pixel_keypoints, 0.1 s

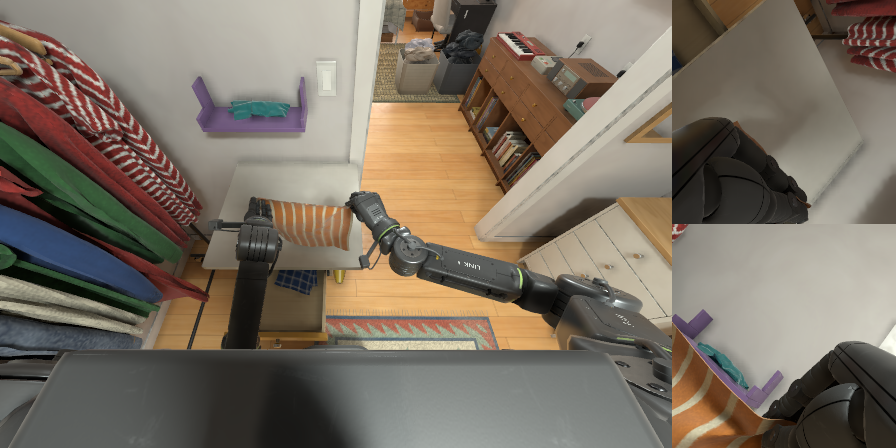R 38 -52 583, -38 -21 90, -32 -88 -34, 0, tips 12 34 105, 19 41 105, 4 40 106, -11 38 102, -23 40 92. L -215 -56 586, -15 -84 53, 29 -55 -78, 0, tips 14 -35 106, 18 -43 106, 4 -38 106, -11 -38 103, -23 -40 92. Base. Head 0 57. Camera 1599, 0 -54 -84

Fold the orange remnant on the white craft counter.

R538480500t502515495i498492497m500495497r500500500l500500500 L415527500t500483494i498510496m500503498r500499500l499500500
